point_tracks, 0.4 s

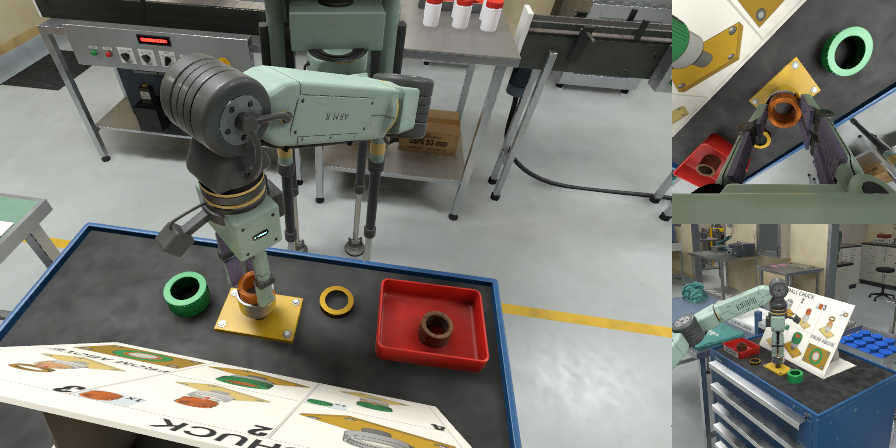R -105 72 515, -2 70 71, -63 -56 53, 40. Base. Camera 504, 2 -70 -71
0: (238.4, 211.5, 0.429)
1: (265.3, 294.5, 0.499)
2: (240.7, 264.8, 0.531)
base: (0.000, 0.000, 0.000)

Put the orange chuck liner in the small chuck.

0: (238.0, 211.6, 0.430)
1: (267.8, 298.3, 0.496)
2: (238.2, 261.7, 0.535)
